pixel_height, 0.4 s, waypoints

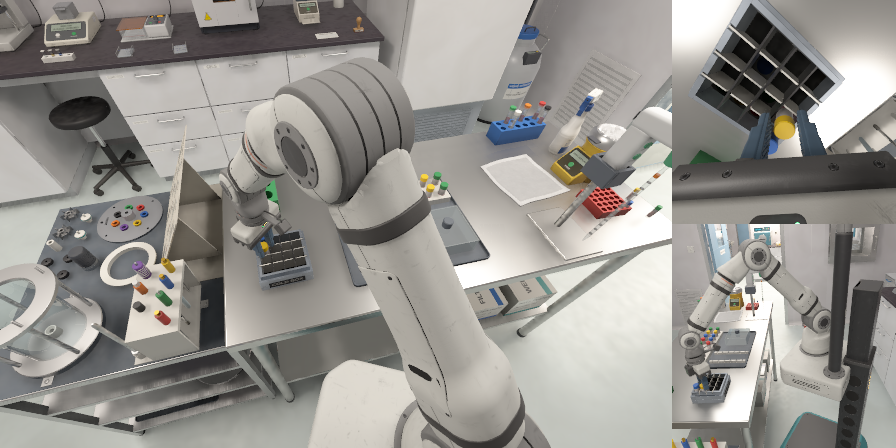R -176 624 431, 0 100 1, -50 1 -87, 28. Base. Head 13 51. Camera 699, 0 78 63, 100 0 0

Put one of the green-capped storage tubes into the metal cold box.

R279230104499500500509 B500500500 E498499
